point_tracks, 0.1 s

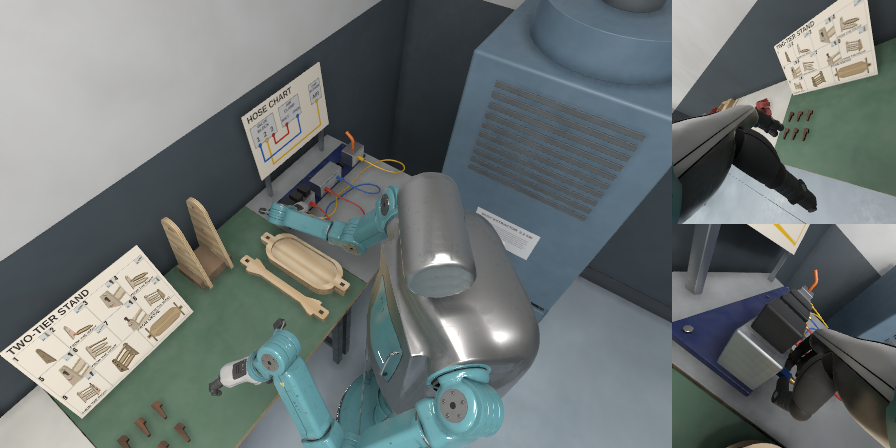R -135 -8 1638, 2 54 84, 58 -69 43, 1, tips 16 36 105, 18 58 107, 7 45 63. L -218 378 1011, 0 62 79, 99 -12 9, 96, tips 15 12 123, 21 -106 124, 4 -106 125. Base. Camera 1315, 0 -62 -79
0: (296.5, 202.8, 1.537)
1: (298.0, 222.8, 1.634)
2: (301.3, 219.0, 1.643)
3: (0.016, 0.036, 0.105)
4: (0.018, 0.058, 0.107)
5: (0.007, 0.045, 0.063)
10: (232.9, 364.8, 0.917)
11: (267.2, 379.1, 1.016)
12: (217.8, 386.5, 1.006)
13: (0.015, 0.012, 0.123)
14: (0.021, -0.106, 0.124)
15: (0.004, -0.106, 0.125)
base: (0.000, 0.000, 0.000)

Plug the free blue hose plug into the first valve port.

0: (294.1, 201.9, 1.537)
1: (295.6, 221.8, 1.634)
2: (298.8, 218.2, 1.643)
3: (0.020, 0.054, 0.094)
4: (0.022, 0.039, 0.095)
10: (232.2, 364.7, 0.918)
11: (266.6, 379.0, 1.017)
12: (217.2, 386.4, 1.007)
